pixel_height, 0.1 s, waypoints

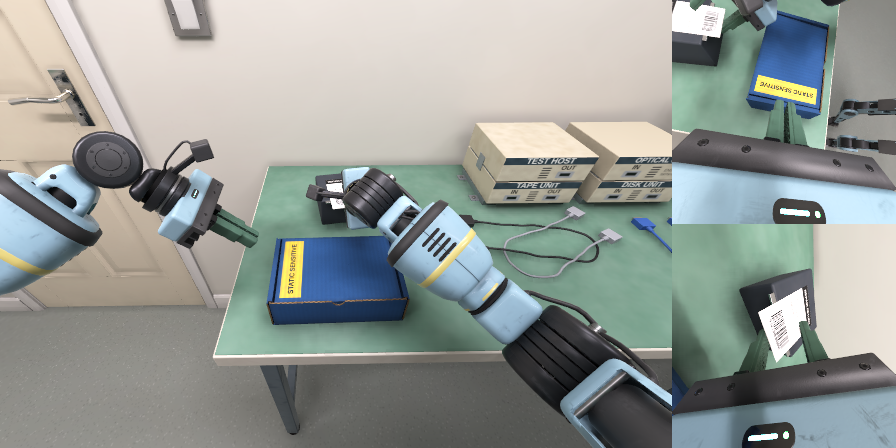R 28 401 527, -14 60 79, -11 -80 59, 42. L -144 346 349, 70 71 5, 5 3 -100, 4. Base. Head -1 42. Camera 488, 0 67 74, 100 0 0

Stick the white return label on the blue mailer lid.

R348197090500500500458 L248236143500500500503 B500500500 E499502
